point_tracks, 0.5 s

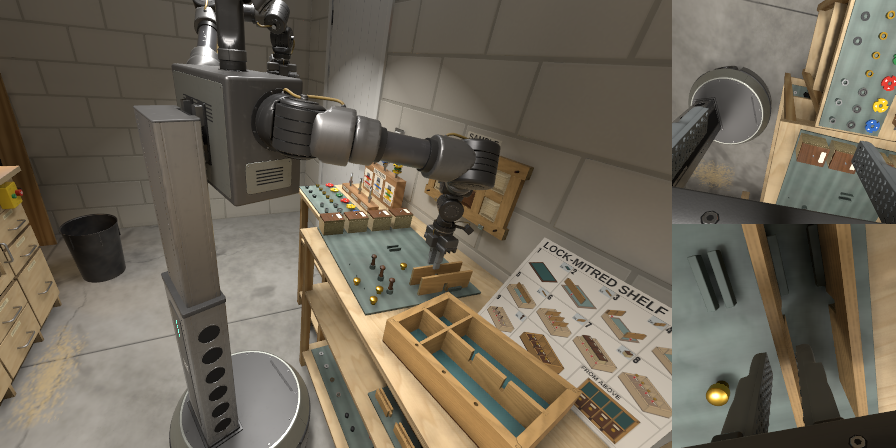R 329 132 1035, -8 88 46, 32 47 -83, 20. L -224 -528 1269, -9 88 47, 93 -9 34, 110. Base. Camera 1519, 8 -88 -47
0: (441.6, 231.1, 0.979)
1: (429.5, 258.8, 1.051)
2: (436.4, 265.6, 1.018)
10: (280.9, 62.3, 1.213)
11: (296.2, 95.9, 1.291)
12: (264.8, 94.2, 1.246)
base: (0.000, 0.000, 0.000)

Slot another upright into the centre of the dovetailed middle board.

0: (439.9, 237.4, 0.990)
1: (428.0, 264.3, 1.062)
2: (434.8, 271.2, 1.029)
